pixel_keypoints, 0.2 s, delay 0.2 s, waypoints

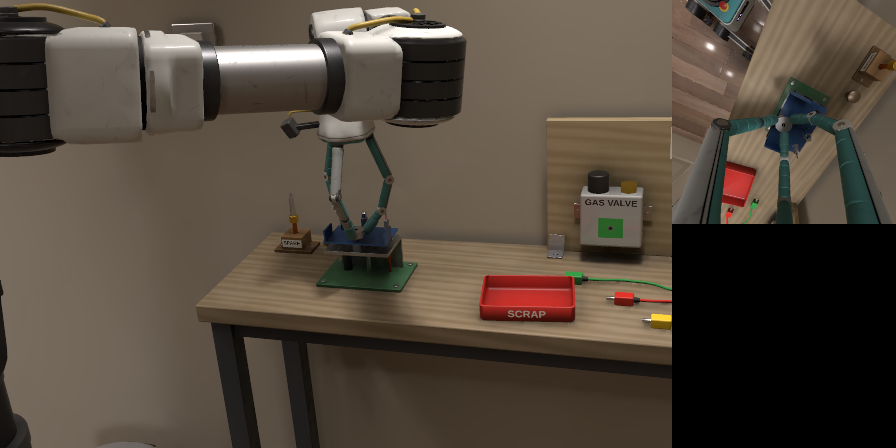R 30 6 1329, 10 92 37, 40 -38 84, 19, tips 0 -16 199, 14 8 199, -13 8 199. Base. Camera 597, -10 -92 -37

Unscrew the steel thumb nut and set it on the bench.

R511393500518510504519500496t500513496i485487493m518490493 B501500500
